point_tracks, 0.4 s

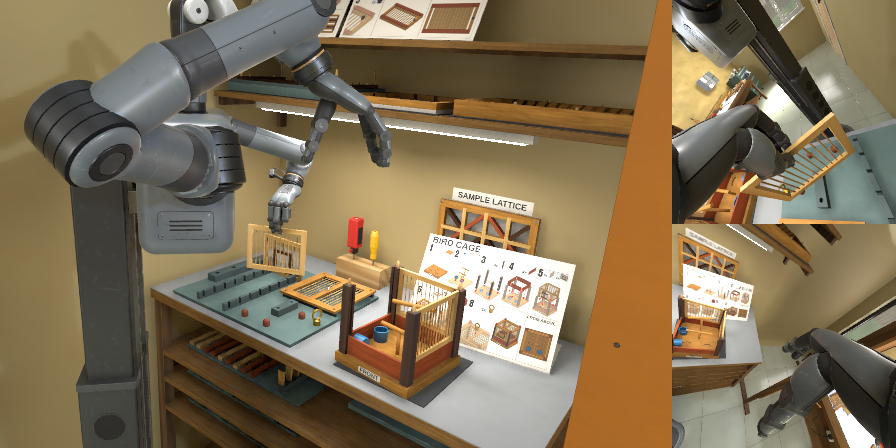R 13 -111 881, -6 96 29, 98 -1 22, 96, tips 17 -13 122, 29 106 123, 6 107 125, -18 107 121. L -177 12 1628, -8 98 18, 29 -15 95, 0, tips 18 -38 123, 24 -55 125, 6 -54 124, -13 -36 61. Camera 1588, 6 -96 -29
0: (347.5, 78.9, 0.847)
1: (307.8, 154.3, 0.869)
2: (377.0, 155.6, 0.894)
3: (0.017, -0.013, 0.122)
4: (0.029, 0.106, 0.123)
5: (0.006, 0.107, 0.125)
6: (-0.018, 0.107, 0.121)
10: (278.6, 187.5, 1.607)
11: (277.5, 226.6, 1.637)
12: (274.9, 227.6, 1.618)
13: (0.018, -0.038, 0.123)
14: (0.024, -0.055, 0.125)
15: (0.006, -0.054, 0.124)
16: (-0.013, -0.036, 0.061)

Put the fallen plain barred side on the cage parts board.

0: (347.4, 79.0, 0.847)
1: (307.7, 154.4, 0.869)
2: (377.0, 155.7, 0.894)
4: (0.029, 0.106, 0.124)
10: (258.5, 192.1, 1.672)
11: (258.1, 229.3, 1.706)
12: (253.8, 230.2, 1.690)
13: (0.023, -0.069, 0.108)
14: (0.023, -0.039, 0.117)
15: (0.006, -0.039, 0.116)
